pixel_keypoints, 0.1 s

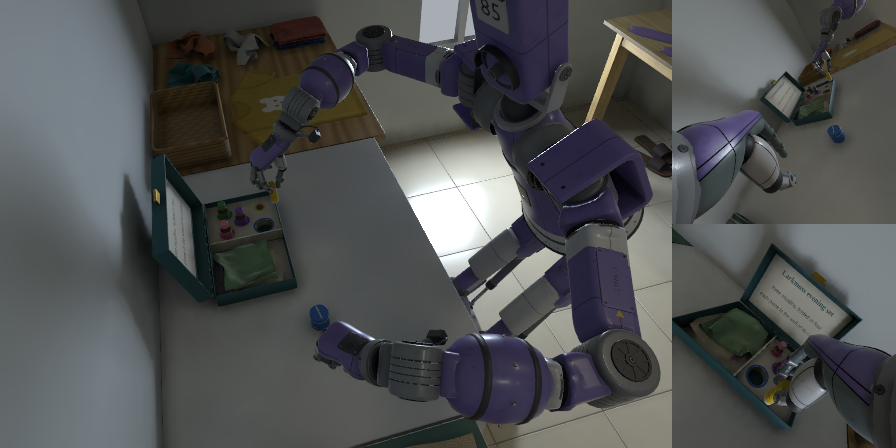R -161 -98 1284, 5 69 72, -91 33 -25, 9, tips 14 34 124, 25 56 126, 6 61 125, -10 43 56. L 5 230 865, -15 55 82, 76 60 -26, 13, tips 15 -27 124, 15 -67 126, 6 -44 74, -10 -40 66. Base. Camera 971, -5 -69 -72

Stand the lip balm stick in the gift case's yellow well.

R419381508430436506423439508t503515495i498492497m500492497 L515659500511711499494688501t500500499i500499500m500500499r500501500 B500500500
